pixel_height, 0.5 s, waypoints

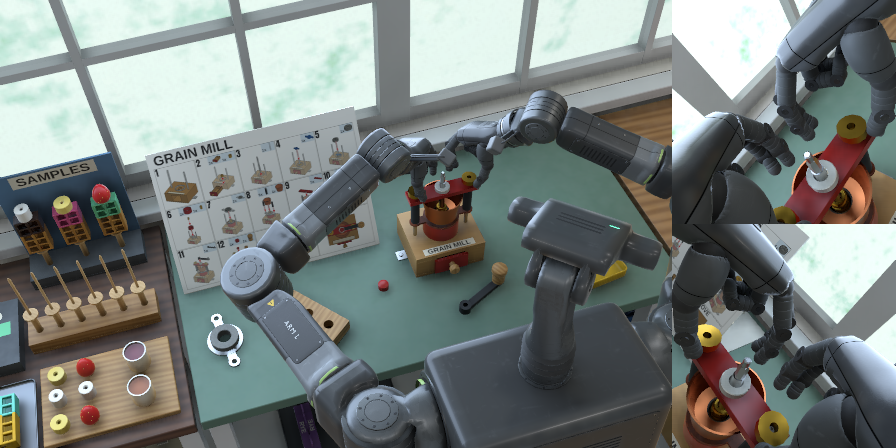R 170 1189 1107, -18 98 -9, -70 -7 71, 48, tips 16 15 125, 23 78 125, 6 78 125, -10 40 65, -21 38 59. L 92 1189 1087, 21 98 2, -24 7 -97, 49, tips 16 -14 125, 24 -77 126, 6 -78 126, -10 -40 66, -22 -40 59. Base. Camera 1387, -5 77 64, 100 7 0

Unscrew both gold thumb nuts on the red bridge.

R447163197500500500496t498505499i500500500m500501500r500500501l500500500 L411174197500500500495t498495500i500500500m500500500r500500500l500500500 B499500500
